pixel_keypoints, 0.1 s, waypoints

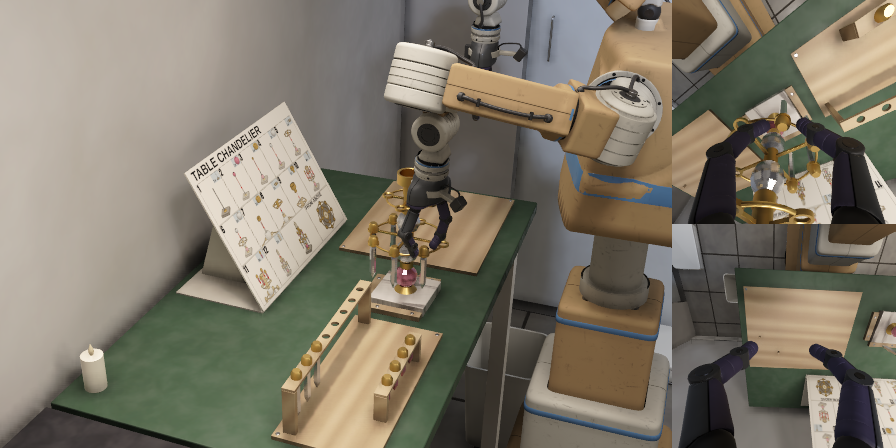R 308 -249 1964, 0 89 46, -36 43 -83, 60, tips 0 -39 146, 0 38 147. L 159 40 1663, -4 86 51, -79 29 -54, 30, tips 0 23 146, 0 -24 146. Base. Camera 934, 0 -89 -45

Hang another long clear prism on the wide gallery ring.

R646244500646316502638335499t500499500i500500500 L592439498575533497597519499t500500500i500498501 B500499500
